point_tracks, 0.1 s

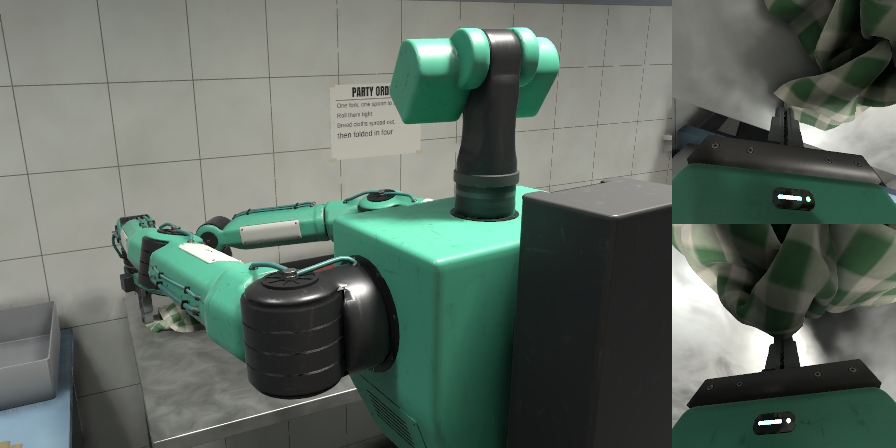R -250 224 1274, 3 96 27, 48 -25 84, 2. L -439 217 1320, 3 96 27, 61 20 -77, 3. Base. Camera 567, -3 -96 -27
0: (218.9, 272.8, 1.241)
1: (220.4, 324.9, 1.264)
2: (226.7, 321.0, 1.283)
10: (140.1, 267.6, 1.287)
11: (148.2, 317.6, 1.312)
12: (144.7, 314.4, 1.329)
base: (0.000, 0.000, 0.000)

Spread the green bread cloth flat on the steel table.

0: (218.9, 273.1, 1.242)
1: (220.1, 325.4, 1.264)
2: (227.0, 321.1, 1.284)
10: (140.1, 268.4, 1.288)
11: (148.3, 318.5, 1.312)
12: (144.6, 315.1, 1.330)
